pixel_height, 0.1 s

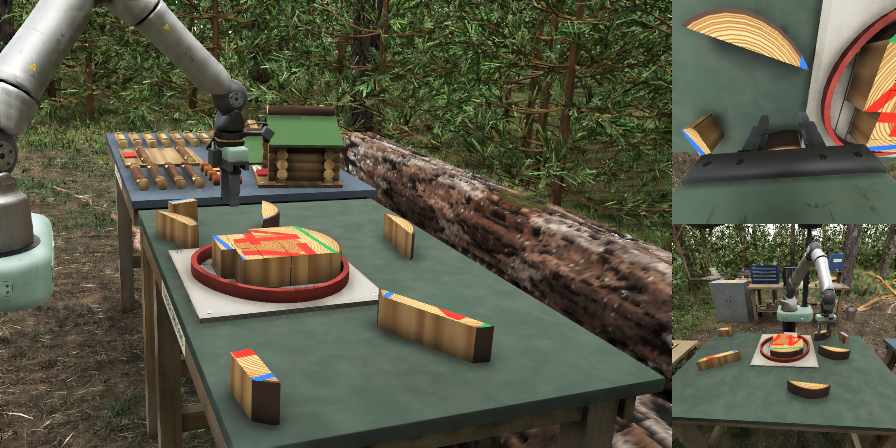R -220 392 1534, 0 100 0, 48 0 -88, 43. Base. Camera 497, 1 28 96, 100 -4 0

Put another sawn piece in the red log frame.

R215193105500495500500
